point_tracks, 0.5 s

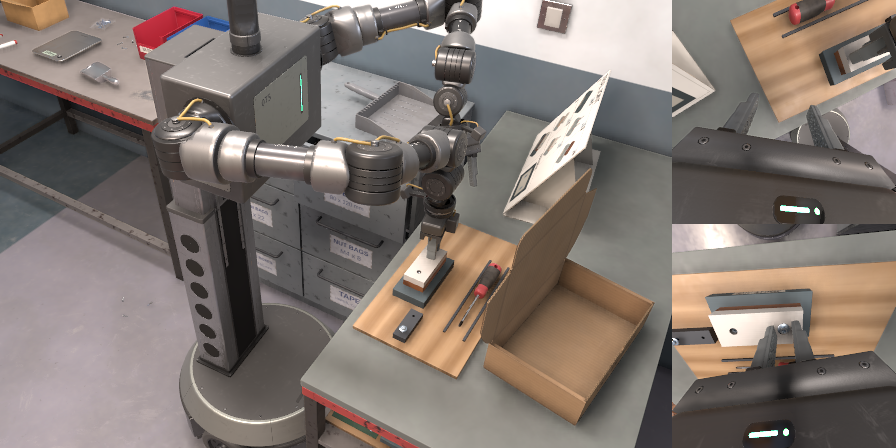R 225 59 1493, 1 75 66, 38 -62 69, 22. L 299 -95 1577, 15 94 30, -93 24 -27, 68. Base. Camera 1114, 0 -75 -66
0: (437.6, 209.1, 1.413)
1: (429.9, 254.7, 1.478)
2: (435.0, 242.9, 1.507)
10: (453.2, 135.4, 1.541)
11: (441.9, 187.8, 1.565)
12: (473.7, 179.9, 1.589)
base: (0.000, 0.000, 0.000)

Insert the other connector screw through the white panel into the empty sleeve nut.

0: (437.8, 208.9, 1.413)
1: (435.3, 255.0, 1.477)
2: (429.8, 242.5, 1.508)
10: (453.1, 135.3, 1.541)
11: (441.8, 187.8, 1.565)
12: (473.7, 179.9, 1.588)
